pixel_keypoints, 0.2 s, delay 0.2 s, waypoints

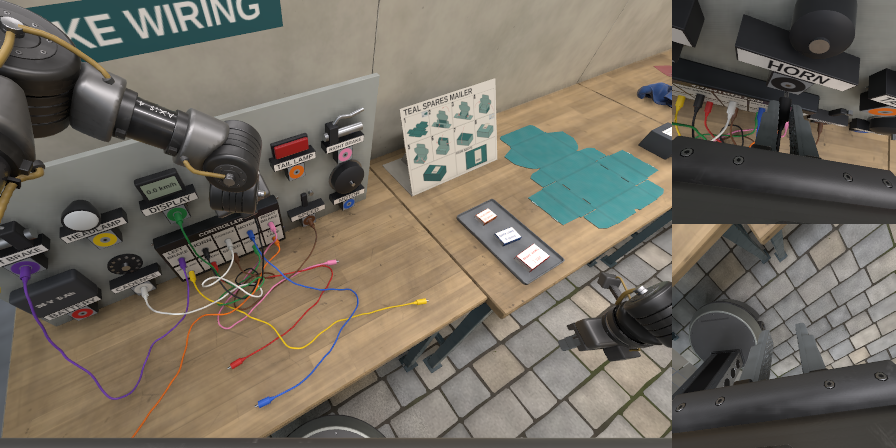R 489 245 624, -1 54 84, 99 -8 6, 28. L -216 -58 716, -22 -1 97, 87 -45 20, 14. Base. Head 0 52. Camera 1595, 0 -62 -78

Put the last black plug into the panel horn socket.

R782655499724678500746675500 L402449512410453508402460512 B500500500
